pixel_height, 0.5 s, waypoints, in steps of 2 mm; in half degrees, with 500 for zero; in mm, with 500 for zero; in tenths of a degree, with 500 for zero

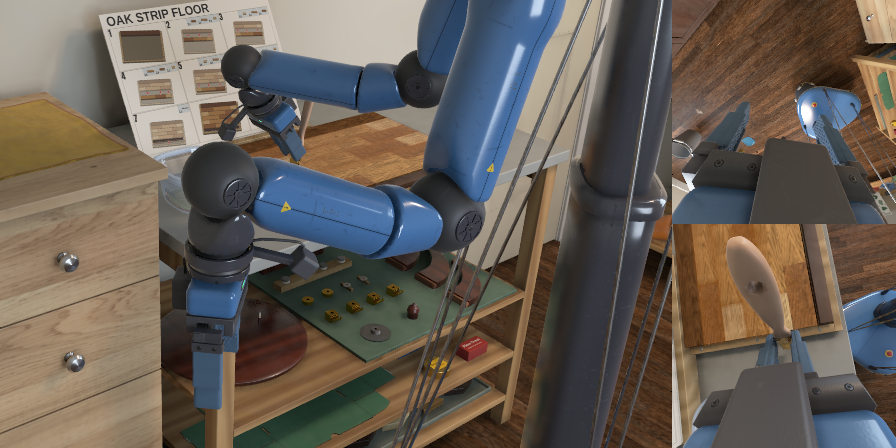R -34 707 1702, 42 83 38, 66 1 -75, 22. L -86 618 860, 0 100 0, 7 0 100, 94. Base. Camera 1626, 3 45 89, 100 -7 0

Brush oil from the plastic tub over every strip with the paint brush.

R333137459499500500478 L218367504500500500500 B500500500
